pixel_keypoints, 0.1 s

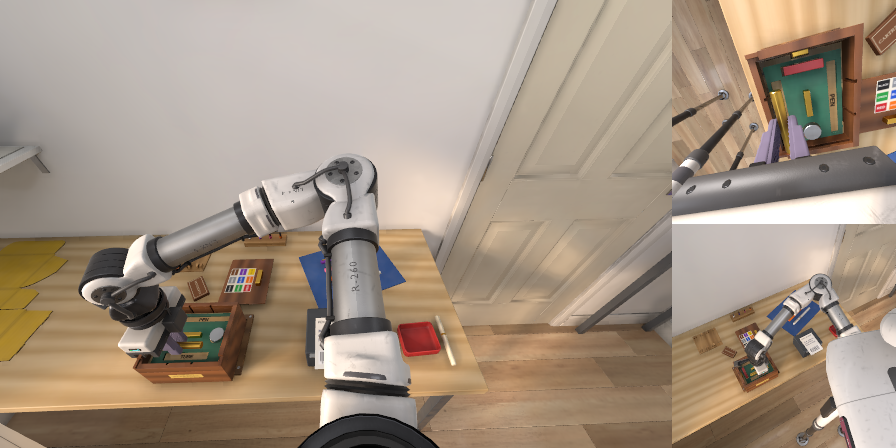R -321 243 522, 0 75 66, -3 -66 75, 13. Base. Camera 654, 0 -76 -65

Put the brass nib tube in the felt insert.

R313635504338690508343669499 B500500500
